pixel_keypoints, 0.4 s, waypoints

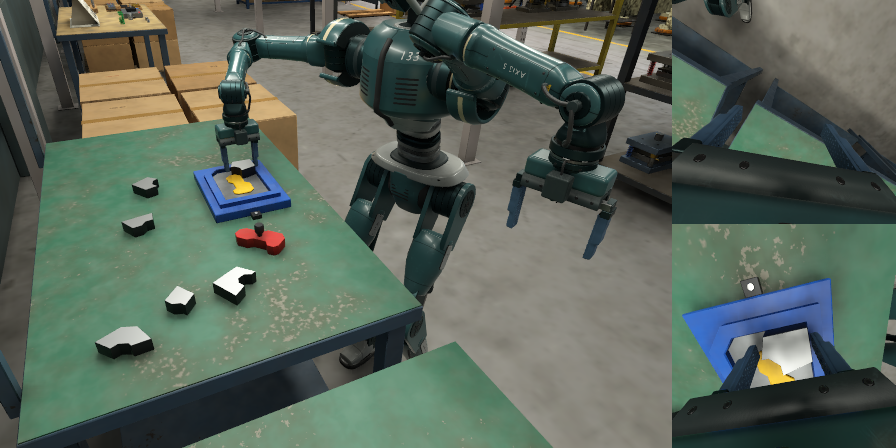R -271 -171 1340, -1 84 55, 90 -24 37, 72. L 330 15 725, -1 84 54, 72 38 -58, 110. Base. Camera 632, 1 -84 -54

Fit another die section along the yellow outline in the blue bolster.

R400338490388403490420394491 L733408500 B500500500
